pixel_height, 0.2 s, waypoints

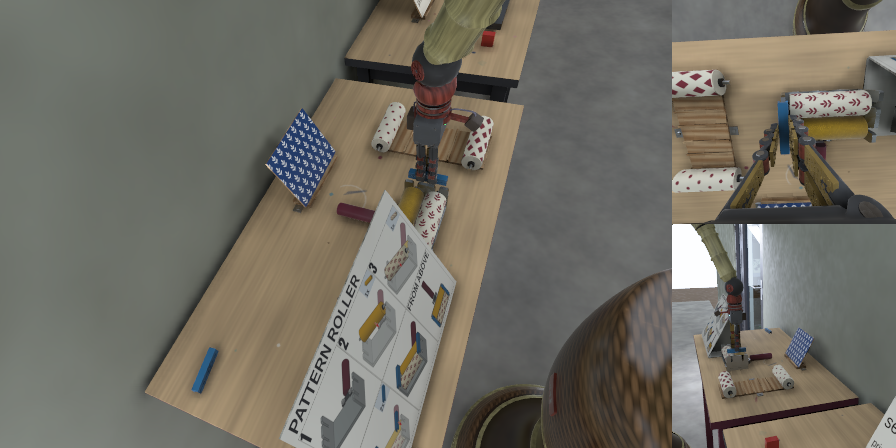R 114 721 632, 0 100 0, -38 0 -92, 15. Base. Camera 839, -11 81 57, 99 13 0

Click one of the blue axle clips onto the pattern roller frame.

R427174106500500500492 B500500500
